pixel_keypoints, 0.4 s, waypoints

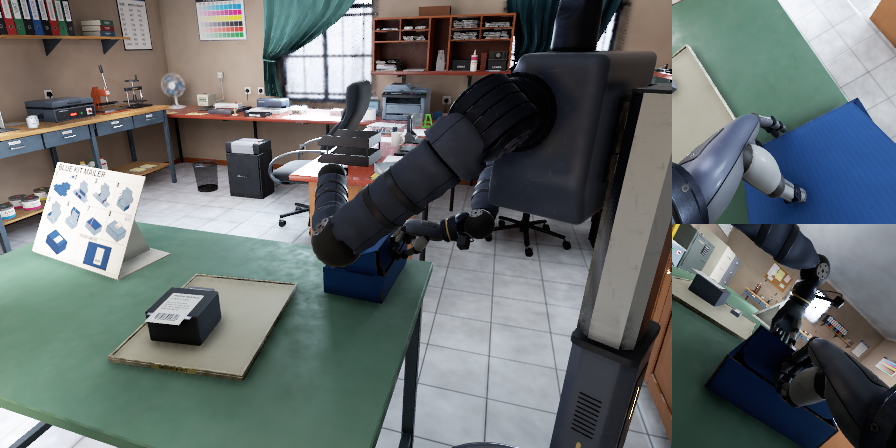R 157 80 1162, -53 71 47, -79 -61 3, 0, tips 15 40 123, 23 50 125, 5 47 124, -10 42 60, -21 40 55. L 32 65 1212, 60 73 32, 76 -40 -50, 91, tips 14 7 124, 24 -99 125, 6 -99 125, -10 -40 66, -22 -39 60. Base. Camera 1425, -1 -93 -37

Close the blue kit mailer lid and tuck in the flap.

R593502500563549501558541500t499502499i500499500m500503501r500500500l500500500 L490488496529530504497546499t500498501i500501501m500500500r500500500l500500500 B500500500
